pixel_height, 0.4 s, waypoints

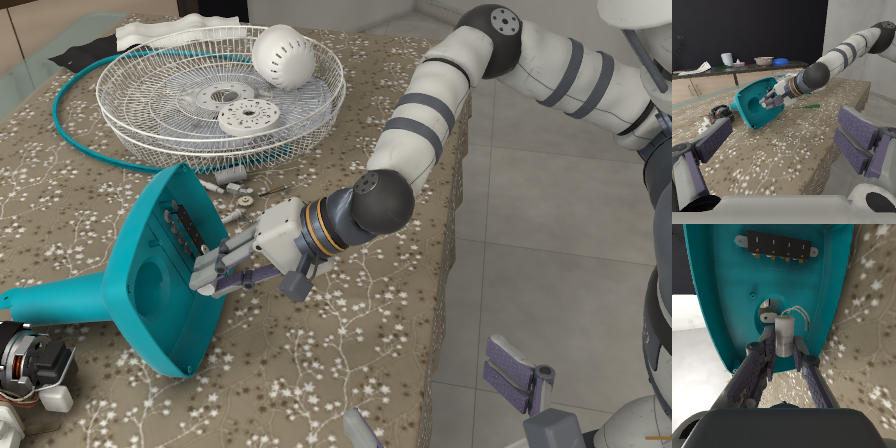R -146 540 542, -84 54 5, 54 84 2, 21. L 67 417 300, -47 14 87, 88 4 47, 120. Camera 658, 0 64 77, 100 0 0

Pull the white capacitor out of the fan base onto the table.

R251331077506472453494
